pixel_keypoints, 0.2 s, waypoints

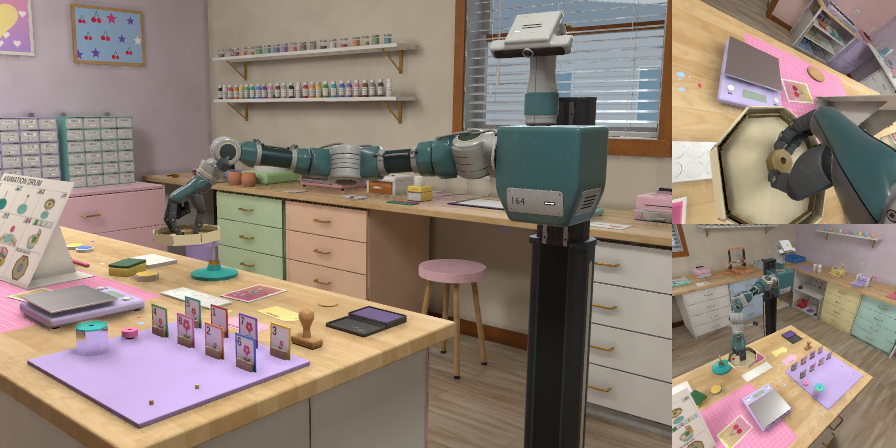R -373 16 1738, 0 99 17, -96 5 -28, 25, tips 15 26 124, 24 65 125, 6 67 125, -10 43 56, -22 41 51. Base. Camera 459, 0 -99 -16

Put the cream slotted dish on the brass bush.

R354434517362503514350504520t501521494i498491497m500488496r500499500l500499501 B500499500
